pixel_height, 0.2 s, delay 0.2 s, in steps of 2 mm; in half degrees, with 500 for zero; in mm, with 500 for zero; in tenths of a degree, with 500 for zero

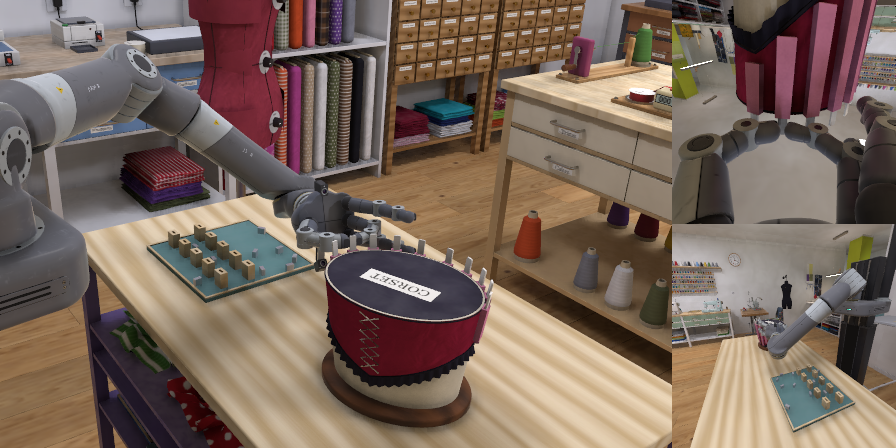R 48 542 1099, 38 -13 -92, 92 -1 39, 4, tips 0 -16 158, 30 95 176, 0 11 160, -30 94 177. Base. Camera 1520, 2 42 91, 100 -4 0

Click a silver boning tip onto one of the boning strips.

R347233490501500500512t500496500i500520488m500508500r500519490 B500500500
